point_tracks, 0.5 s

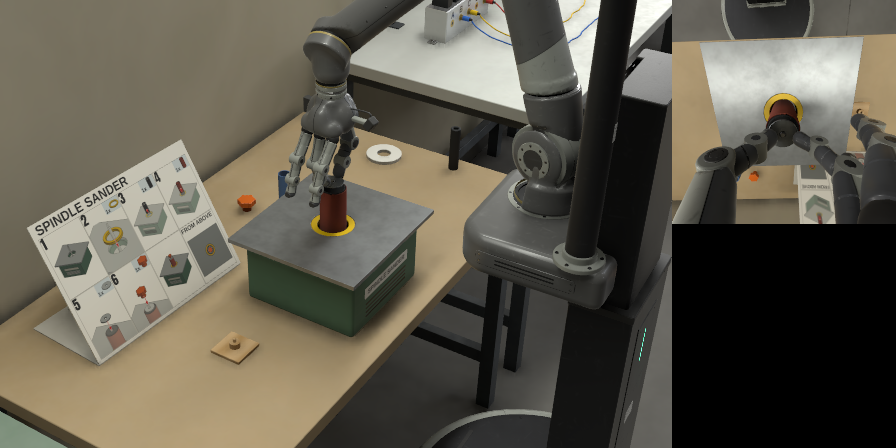R -7 -102 2158, 1 83 55, -61 44 -66, 20, tips 0 -21 175, 30 95 176, 0 22 177, -30 94 177. Base. Camera 2119, 0 -83 -56
0: (330.7, 118.4, 2.091)
1: (337.4, 167.6, 2.171)
2: (325.3, 175.8, 2.145)
3: (0.000, -0.021, 0.175)
4: (0.030, 0.095, 0.176)
5: (0.000, 0.022, 0.177)
6: (-0.030, 0.094, 0.177)
base: (0.000, 0.000, 0.000)

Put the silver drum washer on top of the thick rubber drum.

0: (330.7, 122.8, 2.096)
1: (335.2, 173.3, 2.171)
2: (327.6, 178.5, 2.154)
3: (0.000, -0.014, 0.173)
4: (0.030, 0.095, 0.175)
5: (0.000, 0.012, 0.174)
6: (-0.030, 0.095, 0.176)
